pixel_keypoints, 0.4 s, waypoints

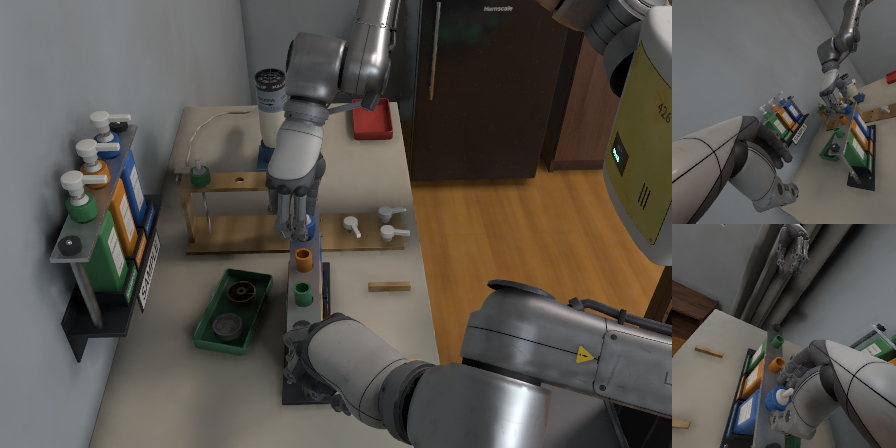R -48 -5 1018, 1 76 65, -34 62 -71, 36, tips 14 24 134, 25 77 136, 6 77 136, -11 43 71. L -10 160 689, -29 49 82, 66 73 -20, 30, tips 15 -28 134, 26 -73 135, 7 -74 135, -11 -43 71. Base. Camera 1638, -2 -75 -66

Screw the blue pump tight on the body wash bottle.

R462396502462476502472510501t500499500i500500500m500500500r500500500 L526669502506762501471700503t500501500m500500500r500500500 B500500500
